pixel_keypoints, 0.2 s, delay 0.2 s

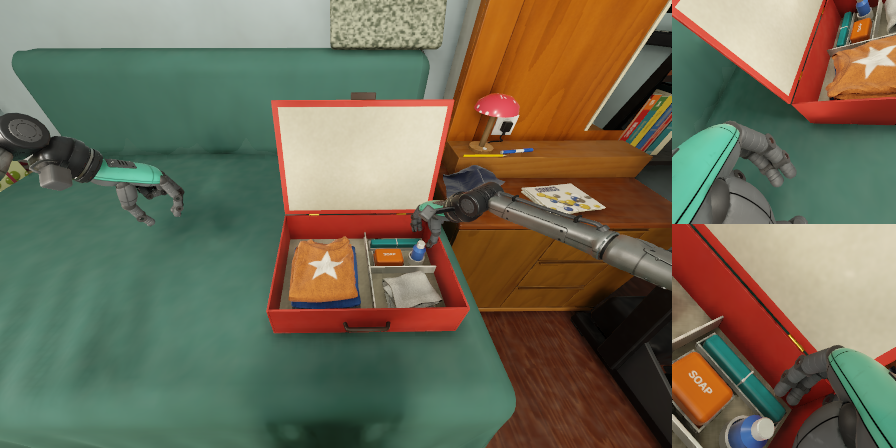R 238 30 711, 0 74 68, -29 -65 70, 48, tips 15 15 124, 23 79 125, 7 78 125, -10 40 66, -21 38 61. L -360 -20 542, 0 73 69, -73 47 -50, 34, tips 15 -23 125, 24 -71 125, 7 -72 126, -10 -40 66, -22 -39 59. Base. Head 0 27. Camera 623, 0 -73 -68

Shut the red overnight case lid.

R598458490592523495580501487t500500500i500500500m500500500r500500500l500501500 L296408500311494497342475503t500500500i500500500r500500499l500500500 B500500500
